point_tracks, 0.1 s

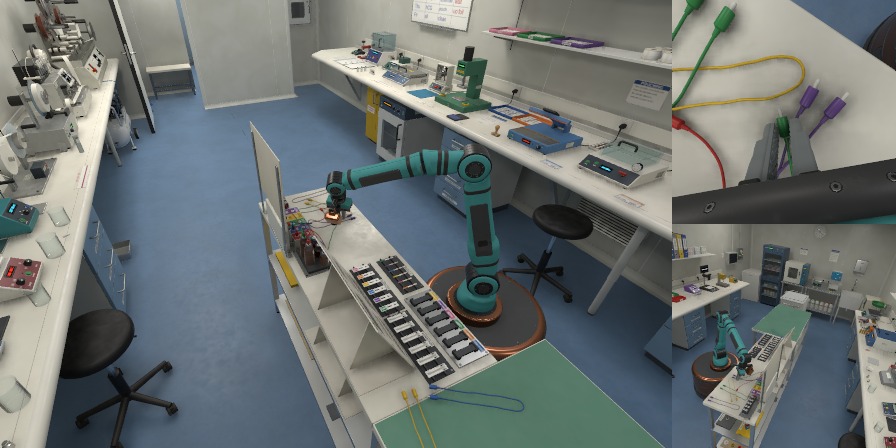R 25 -37 1691, 10 61 78, 94 19 -27, 14. Camera 981, -1 -81 -59
0: (337.9, 198.5, 1.597)
1: (337.0, 214.6, 1.696)
2: (343.7, 215.9, 1.687)

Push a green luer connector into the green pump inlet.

0: (338.0, 198.5, 1.597)
1: (338.3, 214.8, 1.694)
2: (342.4, 215.6, 1.689)
